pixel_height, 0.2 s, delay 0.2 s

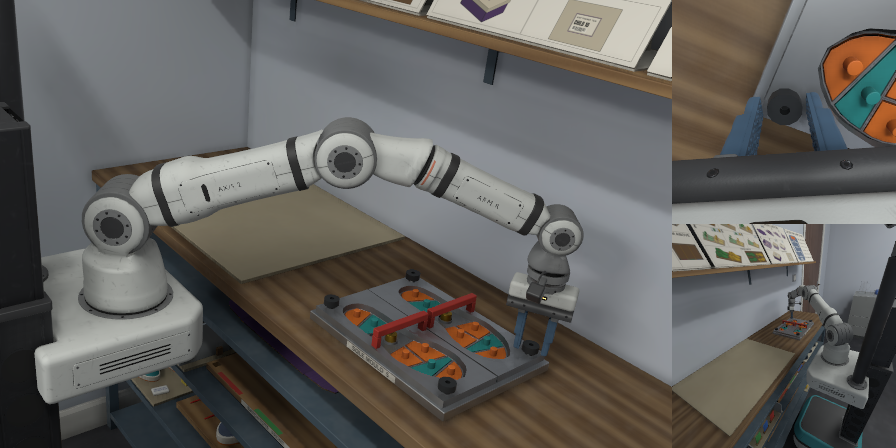R 410 710 1133, 0 100 0, -92 0 39, 37. Base. Camera 763, 4 41 91, 100 -9 0

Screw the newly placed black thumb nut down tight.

R531343054500443500500 B500500500
